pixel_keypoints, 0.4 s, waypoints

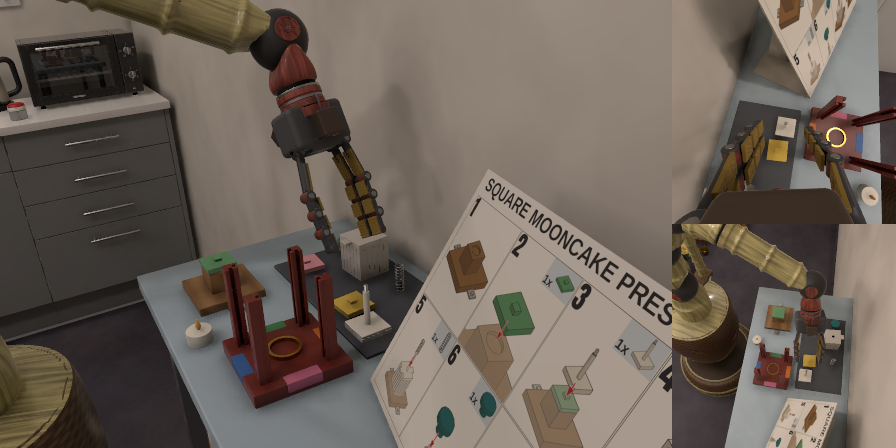R 19 9 802, 35 94 3, -75 30 -58, 63. Camera 486, -7 -91 -41

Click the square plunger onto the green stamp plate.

R489435531539542516490567530
